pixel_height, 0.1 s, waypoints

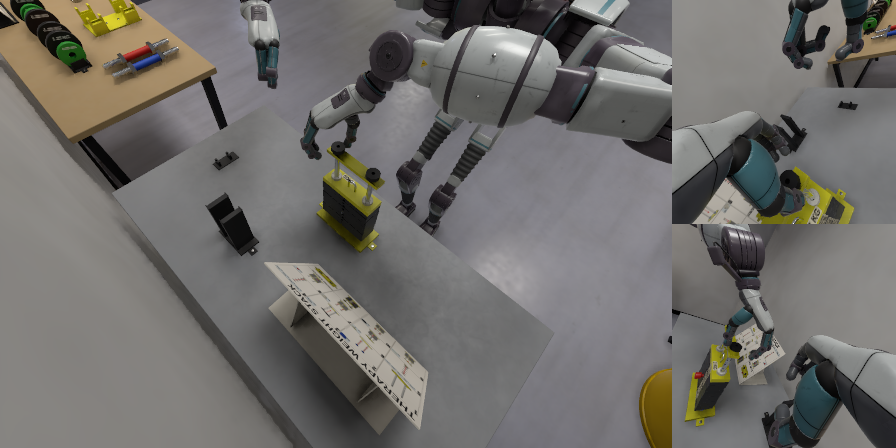R -140 491 677, 3 95 -31, 12 -31 -94, 27, tips 24 26 134, 25 91 135, 9 55 93. L 7 557 539, 0 100 0, 97 0 26, 60, tips 28 -16 154, 34 -96 155, 9 -96 154. Base. Camera 881, 3 87 50, 100 -3 0

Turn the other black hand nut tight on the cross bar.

R272084390500500500501t500500500i500500500m500500500 L330151322500504499501t494501500i500500500 B501500500
